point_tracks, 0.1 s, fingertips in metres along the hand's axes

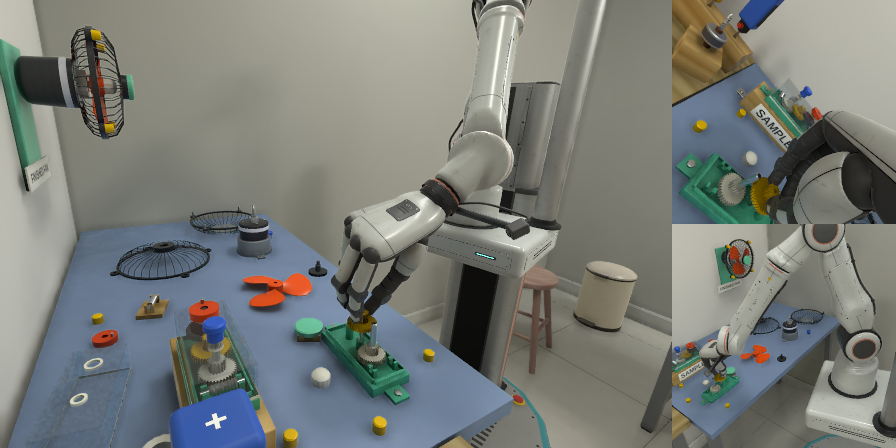R 43 130 551, -31 86 41, -83 -3 -55, 7, tips 22 51 177, 34 83 179, 9 75 177, -15 60 81, -31 59 74. Base. Camera 1176, 4 -96 -29
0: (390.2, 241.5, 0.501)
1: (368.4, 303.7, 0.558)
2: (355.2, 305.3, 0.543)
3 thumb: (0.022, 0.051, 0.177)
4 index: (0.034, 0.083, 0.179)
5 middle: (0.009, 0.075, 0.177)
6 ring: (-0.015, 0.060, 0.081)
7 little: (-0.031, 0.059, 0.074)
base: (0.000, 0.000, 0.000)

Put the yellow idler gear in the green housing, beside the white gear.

0: (390.0, 241.6, 0.501)
1: (366.6, 303.9, 0.556)
2: (356.7, 305.2, 0.545)
3 thumb: (0.025, 0.056, 0.176)
4 index: (0.032, 0.077, 0.177)
7 little: (-0.030, 0.058, 0.074)
